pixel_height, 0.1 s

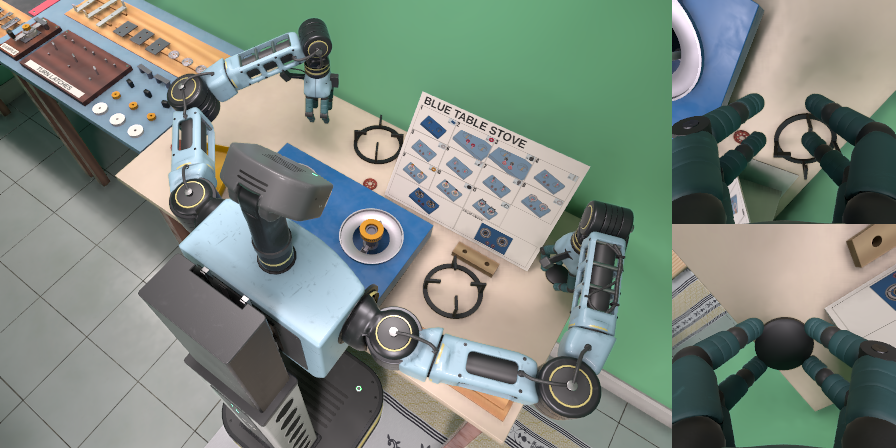R 448 1000 487, -3 100 4, -37 -5 93, 31, tips 19 -23 130, 19 24 131, -19 24 131, -19 -23 131. L -70 954 934, 0 100 0, 15 0 99, 31, tips 19 24 131, 19 -23 131, -19 -24 131, -19 24 131. Base. Camera 1120, -3 85 53, 100 3 0

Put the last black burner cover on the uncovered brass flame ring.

R532269138499499501485t500511497i500484495m500483494r500514495 L320110166500500500501t500500500i500500500m500500500r500500500 B500500500
